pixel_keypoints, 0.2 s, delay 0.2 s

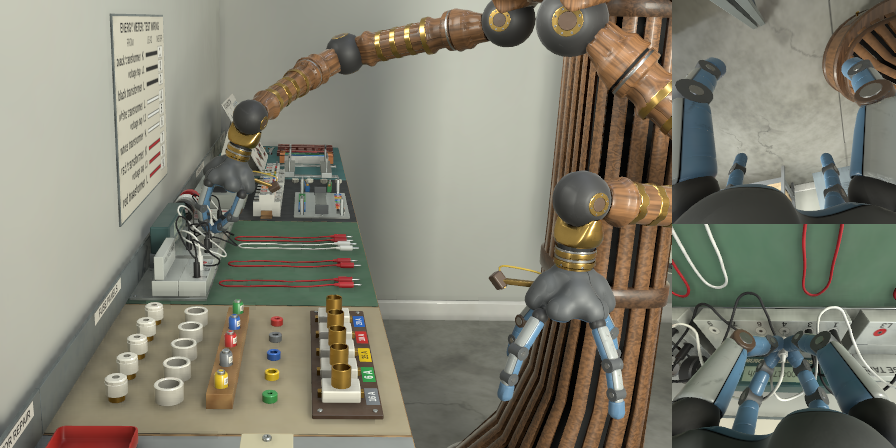R -299 4 1900, -35 90 25, -64 -4 -77, 7, tips 0 -12 176, 11 0 175, 2 14 177, -17 -2 177. L 349 236 1212, -3 97 26, -47 -24 85, 195, tips 0 110 179, 110 0 179, 0 -110 179, -110 0 179. Base. Camera 576, 3 -97 -25

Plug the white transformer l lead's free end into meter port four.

R392435500380501499374502502t500514491i480500486m498476484r526502483 L731617500677686500776770500 B500500500
